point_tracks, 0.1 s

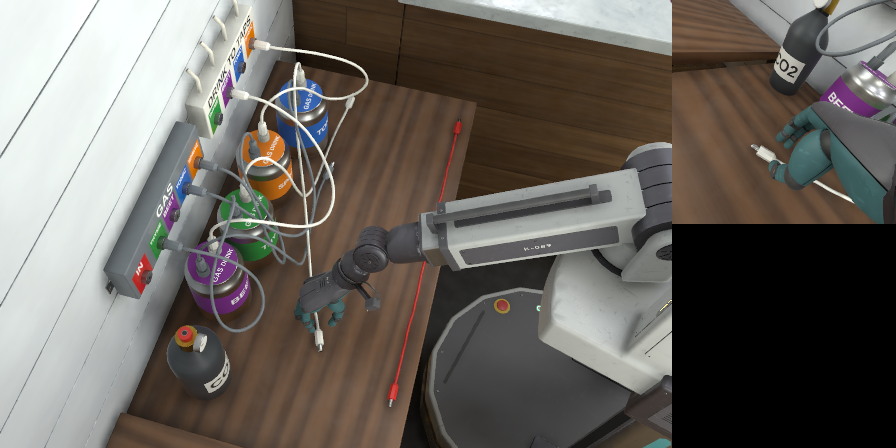R -30 204 1420, 4 65 75, -99 13 -5, 28, tips 15 26 122, 24 69 123, 6 68 123, -9 31 78, -18 33 70. Base. Camera 2155, 0 -49 -87
0: (316.5, 287.9, 1.329)
1: (331.6, 320.4, 1.421)
2: (308.7, 323.6, 1.419)
3: (0.015, 0.026, 0.122)
4: (0.024, 0.069, 0.123)
5: (0.006, 0.068, 0.123)
6: (-0.009, 0.031, 0.078)
7: (-0.018, 0.033, 0.070)
base: (0.000, 0.000, 0.000)

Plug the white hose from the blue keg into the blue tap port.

0: (315.8, 295.0, 1.341)
1: (330.7, 327.0, 1.432)
2: (308.0, 329.7, 1.430)
3: (0.016, 0.025, 0.122)
4: (0.023, 0.070, 0.123)
5: (0.006, 0.069, 0.123)
6: (-0.009, 0.031, 0.077)
7: (-0.018, 0.033, 0.071)
